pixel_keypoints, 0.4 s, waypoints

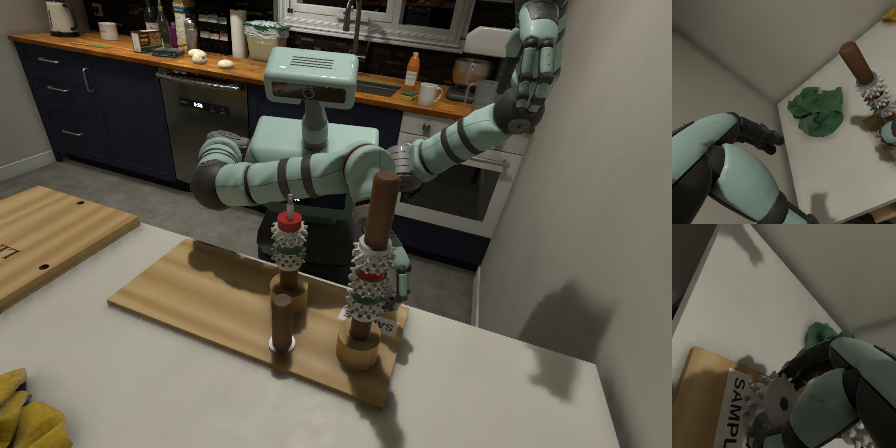R 70 112 586, -26 88 41, 61 48 -64, 44, tips 13 9 104, 18 66 105, 3 66 105. L 240 -174 492, -9 84 54, 8 -54 84, 81, tips 13 10 103, 18 -89 104, 3 -90 105. Base. Camera 1360, 8 -84 -54

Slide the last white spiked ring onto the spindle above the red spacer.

R539413436504513427529537446t501519497i499486498m500494499 L709153500663295500688322500 B500500500
